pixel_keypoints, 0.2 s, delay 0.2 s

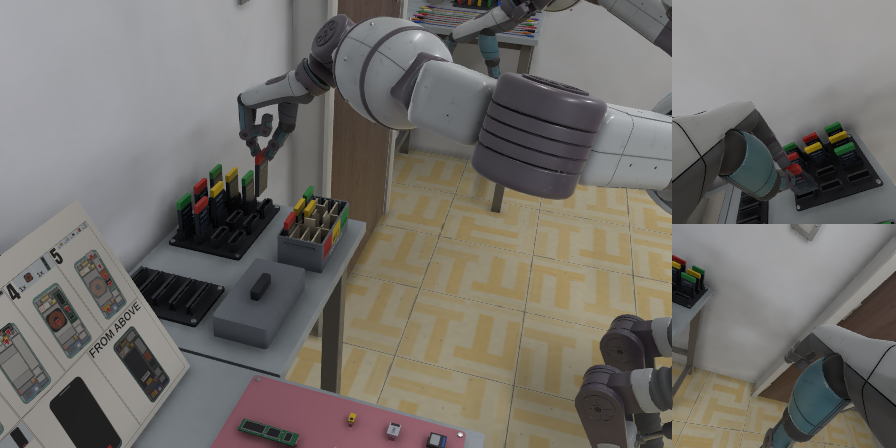R 279 -304 1442, -4 85 53, -83 -32 45, 119, tips 21 -14 152, 30 130 154, 6 130 155. L -132 -135 1216, -17 81 56, 97 24 -5, 0, tips 22 -47 153, 24 -71 155, 9 -55 79. Base. Camera 738, 4 -85 -53

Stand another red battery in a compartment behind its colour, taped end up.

R637204500659298500600277500 L475319465469414467457410467t501493498i501507498m500500500 B500500500
